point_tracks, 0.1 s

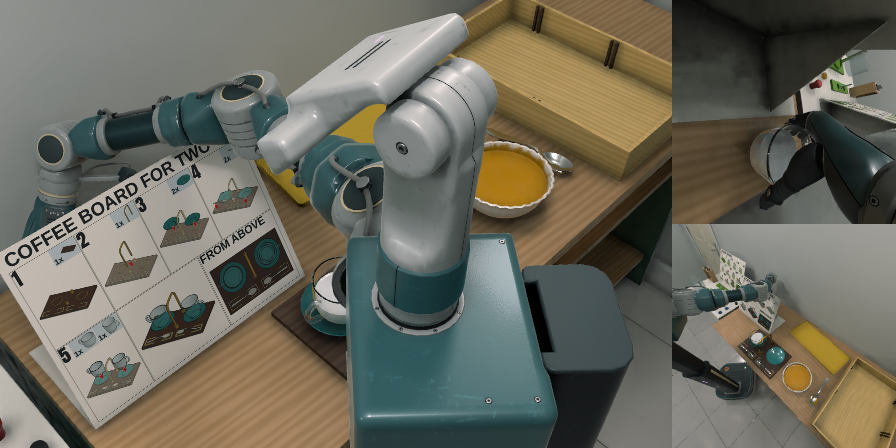R -453 72 1355, -27 52 81, -2 84 -54, 96, tips 15 -16 122, 21 104 124, 4 103 125, -13 104 121, -28 98 105. Base. Camera 1090, -1 -69 -72
0: (59.5, 229.3, 1.258)
1: (66.4, 236.6, 1.386)
2: (52.1, 298.0, 1.324)
3: (0.015, -0.016, 0.122)
4: (0.021, 0.104, 0.124)
5: (0.004, 0.103, 0.125)
6: (-0.013, 0.104, 0.121)
7: (-0.028, 0.098, 0.105)
base: (0.000, 0.000, 0.000)

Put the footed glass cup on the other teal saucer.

0: (59.5, 230.0, 1.258)
1: (66.3, 237.3, 1.386)
2: (52.1, 298.7, 1.324)
3: (0.015, -0.013, 0.122)
4: (0.021, 0.103, 0.124)
5: (0.004, 0.098, 0.125)
6: (-0.013, 0.095, 0.121)
7: (-0.028, 0.096, 0.107)
